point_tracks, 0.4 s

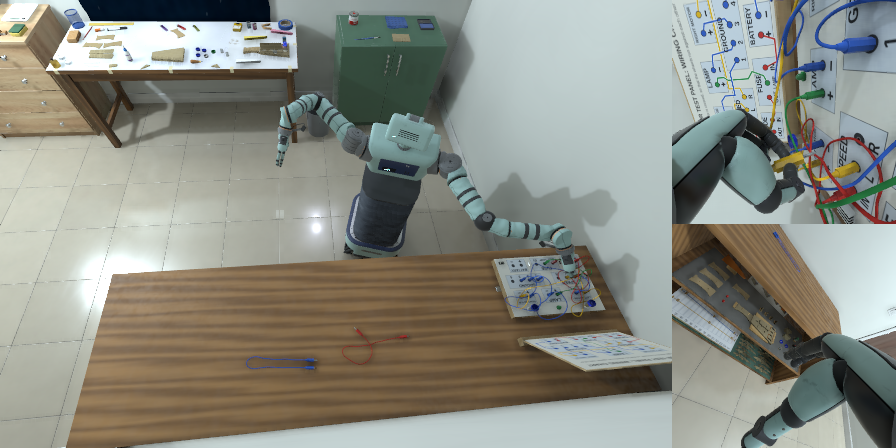R -254 -320 1561, -19 46 87, -22 84 -49, 81, tips 13 -10 103, 18 89 104, 3 90 105. L 1025 207 1418, 69 44 58, 12 -85 51, 2, tips 15 -27 90, 16 -45 92, 6 -38 52. Base. Camera 1389, 5 -50 -86
0: (283.1, 138.9, 1.457)
1: (284.8, 148.3, 1.586)
2: (278.5, 163.9, 1.536)
3: (0.013, -0.010, 0.103)
4: (0.018, 0.089, 0.104)
5: (0.003, 0.090, 0.105)
10: (563.5, 260.3, 1.348)
11: (570.8, 268.3, 1.423)
12: (572.0, 273.1, 1.412)
13: (0.015, -0.027, 0.090)
14: (0.016, -0.045, 0.092)
15: (0.006, -0.038, 0.052)
base: (0.000, 0.000, 0.000)

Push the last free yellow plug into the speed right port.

0: (283.1, 138.9, 1.457)
1: (284.8, 148.3, 1.586)
2: (278.4, 163.9, 1.536)
10: (563.1, 260.5, 1.351)
11: (570.7, 268.7, 1.425)
12: (571.8, 273.0, 1.414)
13: (0.016, -0.039, 0.085)
14: (0.019, -0.032, 0.084)
15: (0.006, -0.038, 0.051)
